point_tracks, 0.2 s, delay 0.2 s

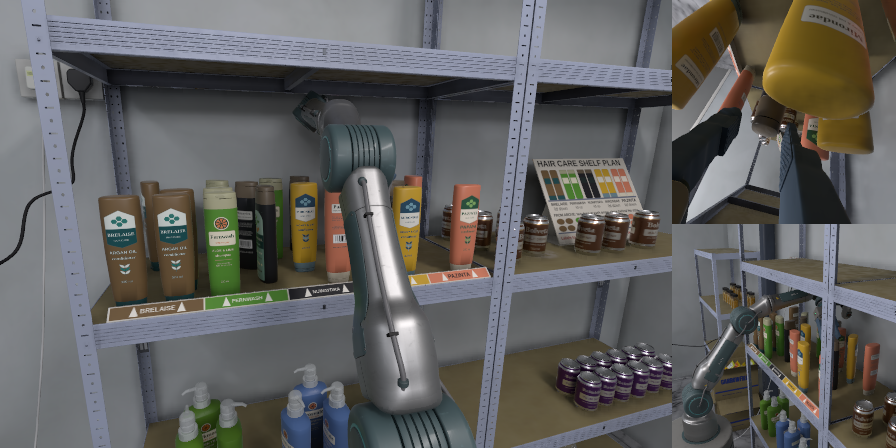R 124 -123 982, 73 61 29, -20 -21 96, 52. Base. Camera 1333, 1 -98 -22
0: (349.1, 146.0, 0.947)
1: (386.3, 177.8, 0.947)
2: (377.6, 175.2, 1.016)
base: (0.000, 0.000, 0.000)

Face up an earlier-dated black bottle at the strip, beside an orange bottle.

0: (360.3, 152.6, 0.953)
1: (394.1, 187.6, 0.953)
2: (384.9, 184.4, 1.023)
